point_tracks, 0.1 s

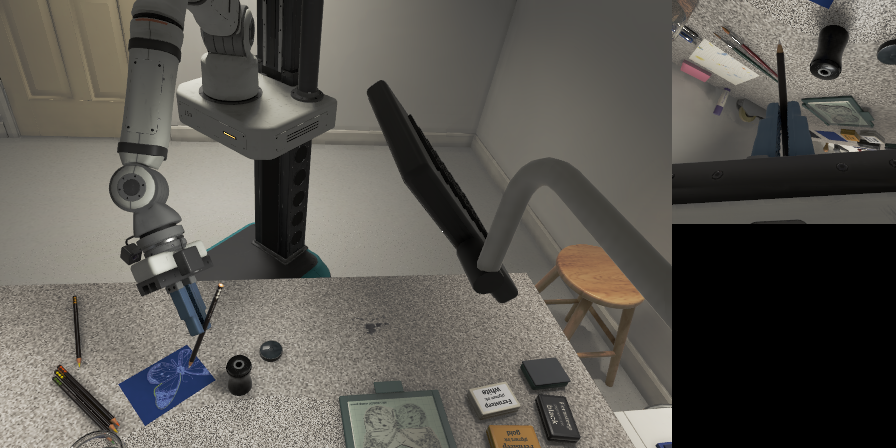R -209 153 715, 39 92 2, 43 -20 88, 7. Camera 1481, 10 -78 -62
0: (166.4, 251.3, 0.712)
1: (191.6, 327.4, 0.703)
2: (203.6, 320.6, 0.726)

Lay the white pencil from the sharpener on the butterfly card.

0: (163.5, 250.3, 0.713)
1: (185.4, 327.1, 0.706)
2: (193.3, 322.7, 0.725)
